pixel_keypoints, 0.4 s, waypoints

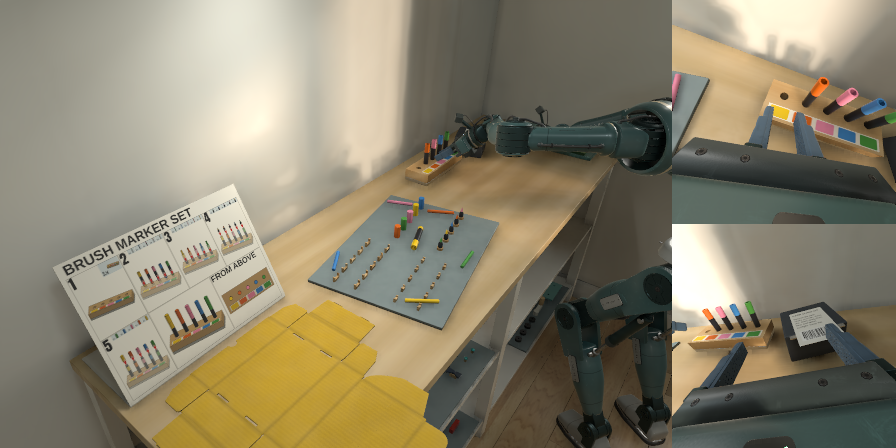R 613 -334 1828, -88 -8 47, 45 -48 76, 110. L 357 -233 1670, -66 33 68, 52 -46 72, 30. Base. Camera 795, 0 -85 -53

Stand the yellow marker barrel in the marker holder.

R697364500 L625372466600407458600417454 B500500500
